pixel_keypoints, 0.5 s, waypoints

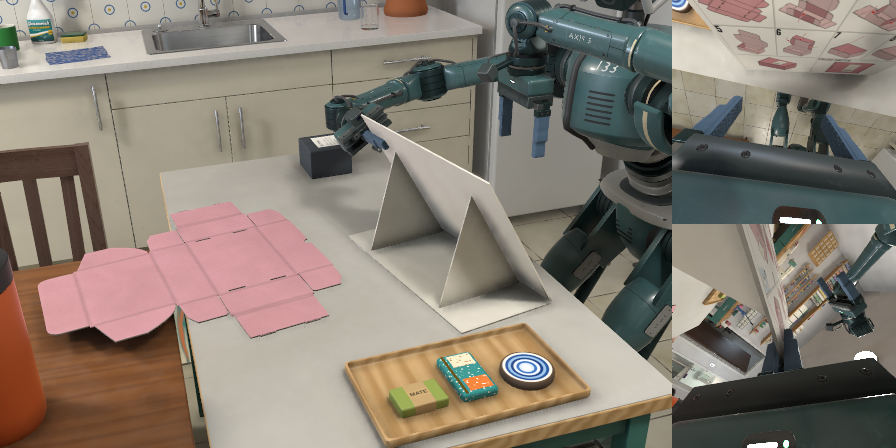R 98 -165 1483, 44 37 -82, 75 -65 11, 3. L 327 -149 1311, 4 90 43, -27 -41 87, 110. Base. Camera 1515, -4 -90 -43

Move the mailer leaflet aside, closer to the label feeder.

R520345497545372497551364497 L687272500 B500500500
